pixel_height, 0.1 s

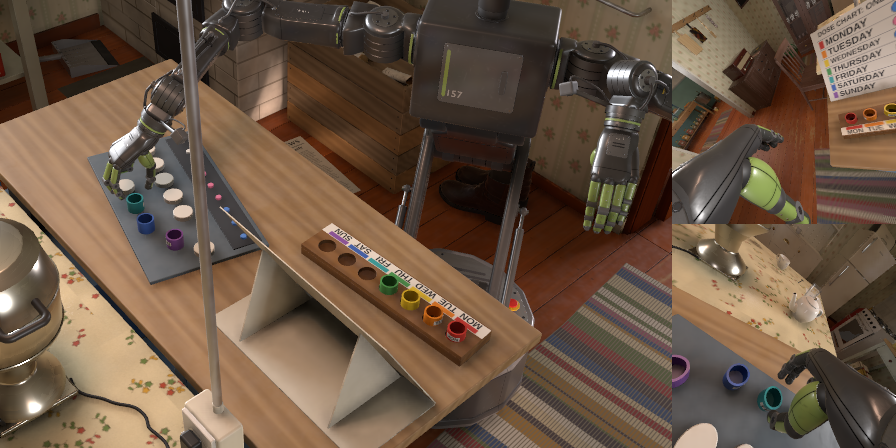R -382 1192 1424, 0 100 1, -89 0 -46, 45, tips 15 17 124, 24 77 125, 7 77 125, -10 40 66, -22 39 59. L 493 977 1163, 0 100 0, 26 0 96, 96, tips 15 12 123, 21 -106 124, 4 -106 125, -13 -107 122, -28 -104 102. Base. Camera 1262, 3 67 74, 100 -4 0

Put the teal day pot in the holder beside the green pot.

R133195048500500500500t501500500i500500500m500500500r500500500l500500500 L592202285 B500500500
